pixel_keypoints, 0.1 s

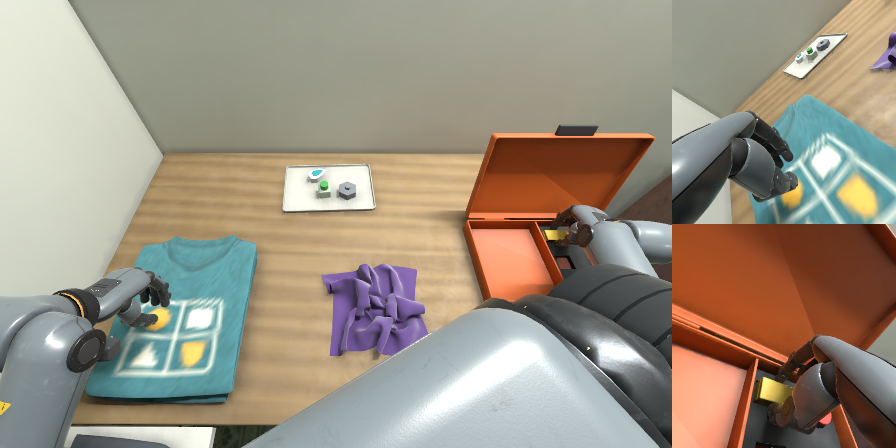R 559 24 745, 0 44 90, 29 -86 43, 16, tips 17 22 123, 25 64 125, 6 45 64, -13 42 57. L -328 154 540, 0 60 80, -13 79 -60, 14, tips 17 -31 124, 25 -62 125, 6 -62 125, -14 -63 121. Base. Camera 655, 0 -58 -81

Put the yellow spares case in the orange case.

R759479497722525495721503500t500498500i500501500m500500501r500500500 L281580500316637503323614497t500500500i500500500m500501500r500500500 B500500500
